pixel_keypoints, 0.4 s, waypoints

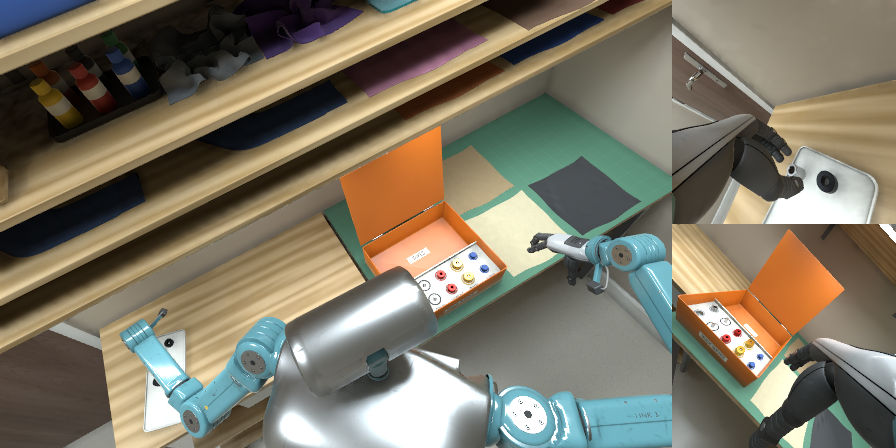R 537 100 938, 15 54 83, -55 -65 53, 96, tips 15 -12 123, 21 106 124, 4 106 125. L -596 381 1207, 16 54 82, 96 11 -26, 34, tips 15 -22 125, 21 -71 126, 4 -72 126. Base. Camera 1178, -16 -54 -83

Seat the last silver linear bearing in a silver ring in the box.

R730522500733584500694534500 L290667514321686512305680514t500500500i500500500m500500500
